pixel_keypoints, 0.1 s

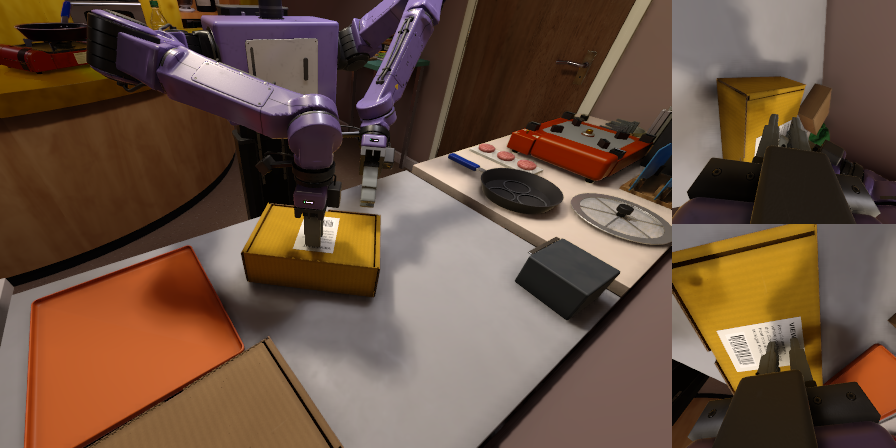R -41 21 574, -4 79 61, -12 61 -79, 19. L 65 -51 617, -12 96 -26, -4 -26 -96, 17. Base. Camera 467, 4 -79 -62

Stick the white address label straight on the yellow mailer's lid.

R478415516480490514477508515 L562384448560459424555474482 B500500500
